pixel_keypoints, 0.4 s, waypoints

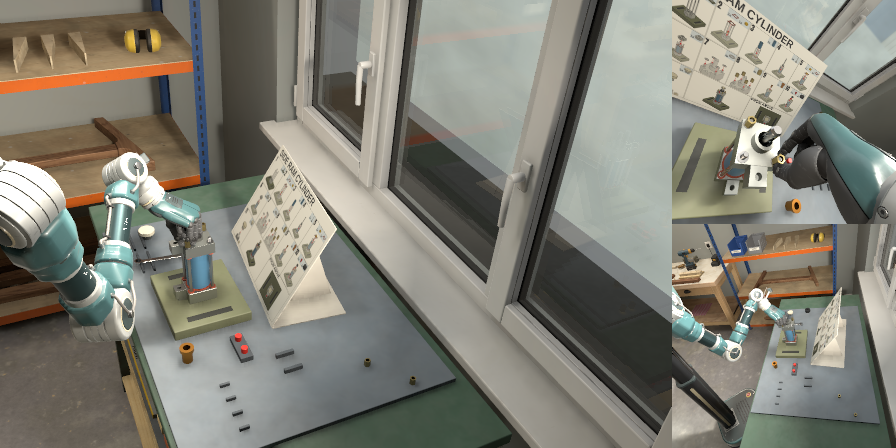R -340 39 1551, -1 81 58, 100 -4 8, 2, tips 14 35 125, 16 59 126, 7 45 70, -10 42 62, -22 41 55. Base. Camera 1920, 6 -83 -56

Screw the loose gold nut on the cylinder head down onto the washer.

R345458500345524500358523500t494497500i505504500m500500499r500500499l500500500 B500500500
